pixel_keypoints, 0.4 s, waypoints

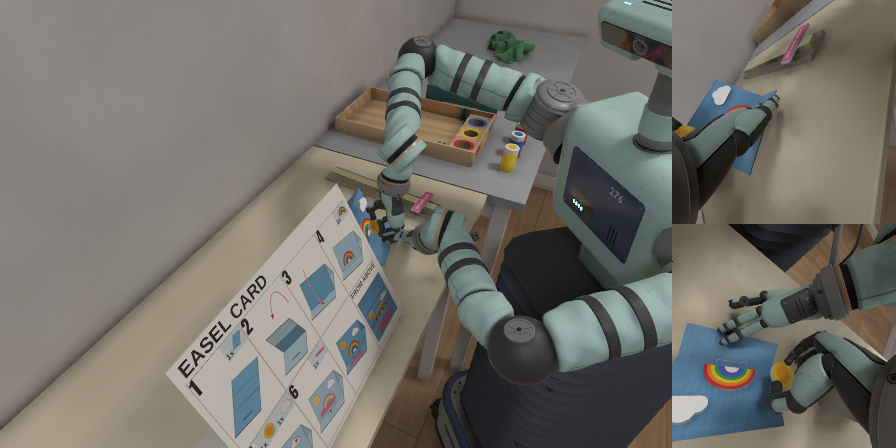R 83 8 993, -52 36 77, 44 89 -13, 17, tips 14 19 91, 14 60 91, 5 38 52. L 171 85 1047, 0 76 65, 48 57 -67, 25, tips 46 -87 62, 23 -121 81, 4 -129 85. Base. Camera 737, 0 -76 -65

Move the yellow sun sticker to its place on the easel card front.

R578478530529494502533505513t501513495i502488495m500500500 L579497506578565507570554498t500500500i500501501m501523518 B500500500
